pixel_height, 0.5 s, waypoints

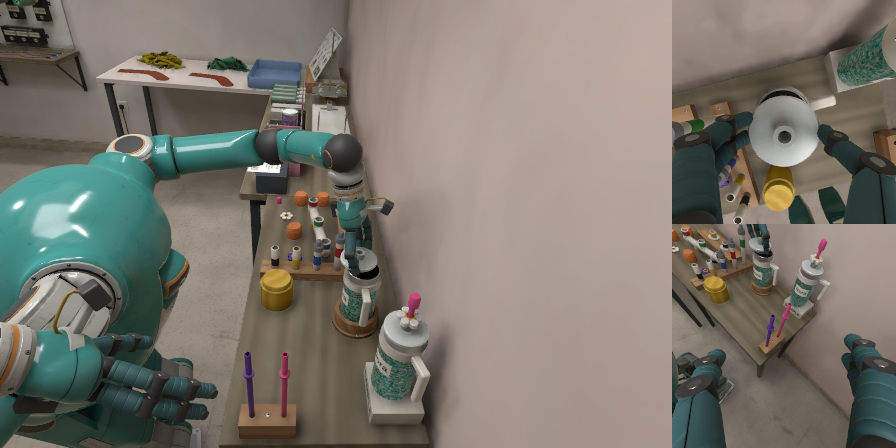R -164 413 266, 61 67 43, 72 -25 -65, 126, tips 0 -75 146, 12 74 147, -12 74 147. L 97 517 624, 25 97 -8, -26 -1 -97, 69, tips 0 45 145, 12 -41 147, -12 -42 146. Base. Camera 718, 5 57 82, 100 -9 0

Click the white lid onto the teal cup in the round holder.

R166368305 L365262183502500500485t500466492i500528494m500530494 B500500500
